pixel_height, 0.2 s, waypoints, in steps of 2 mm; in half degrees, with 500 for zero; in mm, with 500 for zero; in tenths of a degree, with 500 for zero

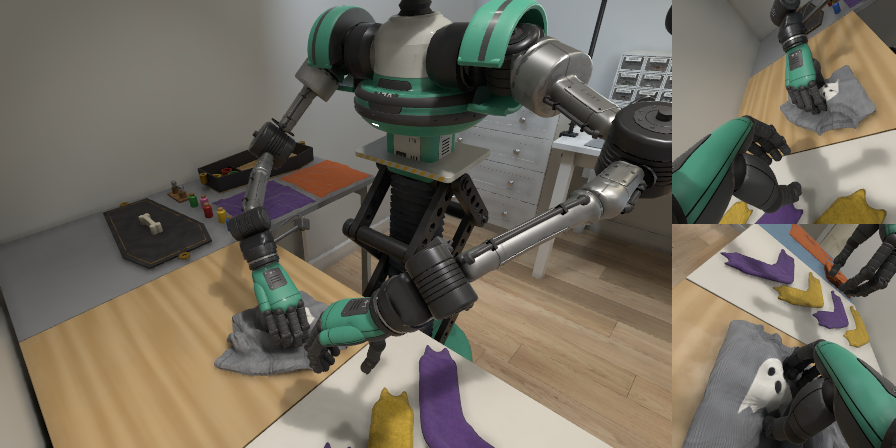R -112 552 556, 1 100 -3, 52 -3 -85, 56, tips 15 9 124, 21 79 125, 4 81 125, -12 75 122, -27 77 109. L -2 447 388, -6 100 3, 90 7 -43, 36, tips 15 -21 125, 21 -72 125, 4 -72 125, -12 -73 121, -27 -75 110. Base. Camera 1330, -2 50 87, 100 5 0

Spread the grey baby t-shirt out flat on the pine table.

R291326391500500500497t499502500i500500500m500499500r500501500l500500500 L349355441500500500499t500500500i500500500m500500500r500500500l500500500 B500500500
